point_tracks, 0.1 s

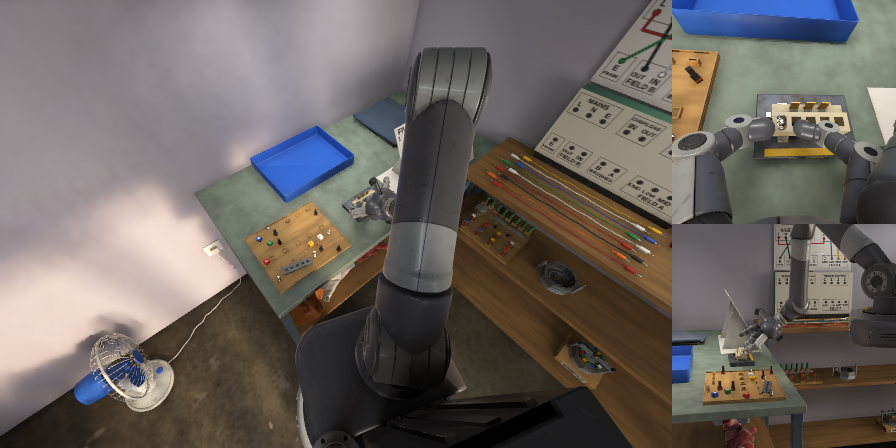R 95 -80 984, -43 -16 89, 81 -51 30, 19, tips 0 -22 158, 30 124 157, 0 20 160, -30 125 157. Camera 830, 0 -57 -82
0: (379.8, 204.5, 0.877)
1: (356.8, 203.8, 0.978)
2: (365.2, 198.6, 0.990)
3: (0.000, -0.022, 0.158)
4: (0.030, 0.124, 0.157)
5: (0.000, 0.020, 0.160)
6: (-0.030, 0.125, 0.157)

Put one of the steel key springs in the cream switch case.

0: (379.6, 205.6, 0.880)
1: (356.6, 204.8, 0.981)
2: (364.9, 199.6, 0.993)
3: (0.000, -0.023, 0.158)
4: (0.030, 0.124, 0.158)
